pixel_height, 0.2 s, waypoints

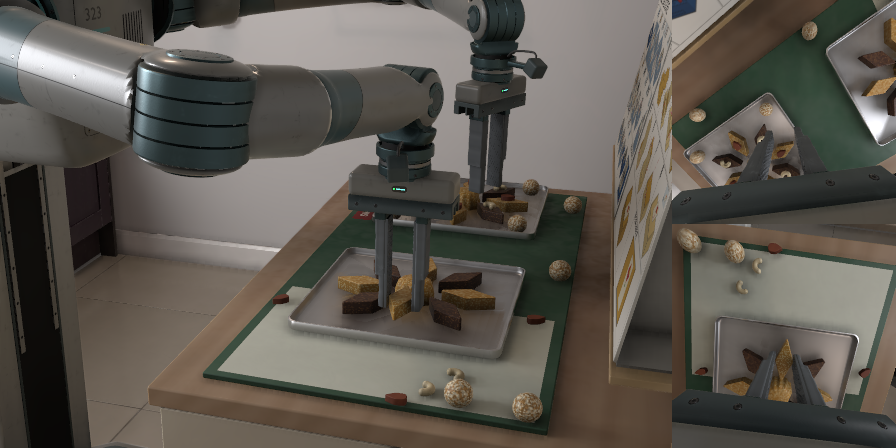R 84 472 1035, 0 100 0, -95 0 32, 31. L 242 422 1374, 0 100 0, -69 0 -72, 38. Base. Camera 518, 0 34 94, 100 0 0

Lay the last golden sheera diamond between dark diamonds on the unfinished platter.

R400302037500500500498 L485181095500500500500 B499500500
